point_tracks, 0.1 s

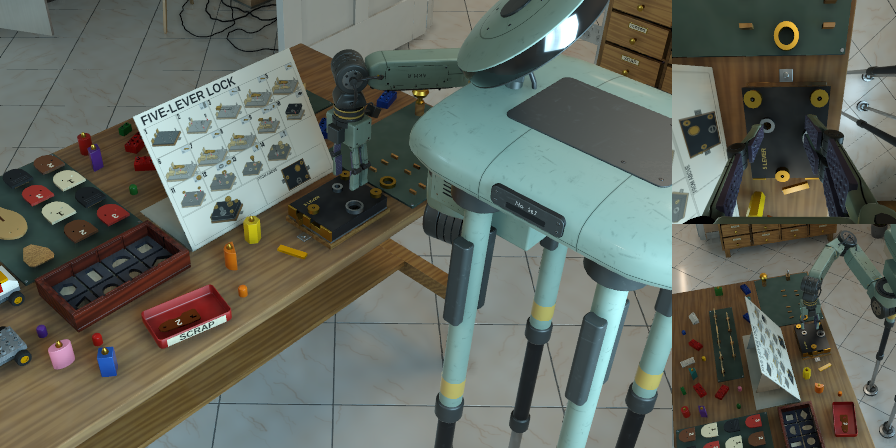R 26 -109 1835, -1 78 62, 69 45 -56, 52. Base. Camera 1960, 0 -78 -63
0: (347.8, 124.8, 1.760)
1: (335.4, 165.3, 1.855)
2: (358.6, 179.3, 1.815)
base: (0.000, 0.000, 0.000)

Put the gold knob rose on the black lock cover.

0: (368.2, 117.7, 1.797)
1: (355.5, 157.9, 1.892)
2: (378.9, 171.3, 1.852)
